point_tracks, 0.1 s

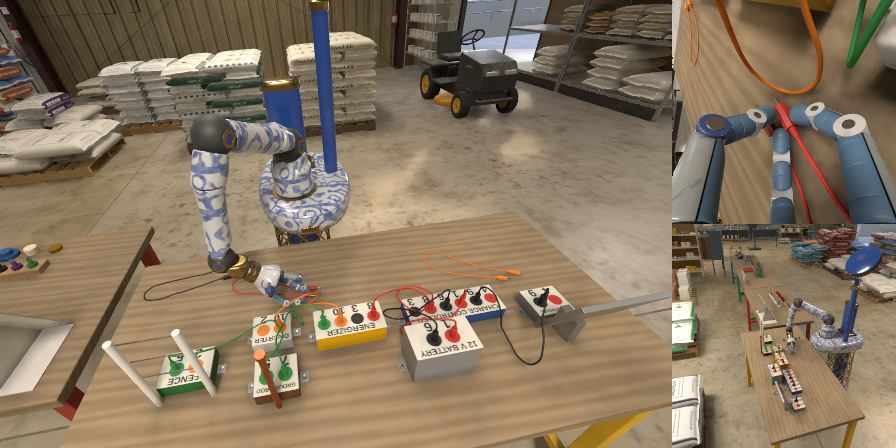R -99 206 902, 83 44 34, -55 67 49, 16, tips 0 -17 146, 15 7 146, -15 5 146. Base. Camera 714, -6 -80 -60
0: (265.2, 276.8, 0.862)
1: (304.8, 288.4, 0.893)
2: (298.8, 295.2, 0.911)
3: (0.000, -0.017, 0.146)
4: (0.015, 0.007, 0.146)
5: (-0.015, 0.005, 0.146)
base: (0.000, 0.000, 0.000)

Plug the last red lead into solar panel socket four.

0: (265.4, 277.0, 0.863)
1: (303.6, 290.2, 0.898)
2: (300.3, 294.0, 0.908)
3: (0.000, -0.007, 0.143)
4: (0.002, 0.002, 0.141)
5: (-0.003, 0.001, 0.141)
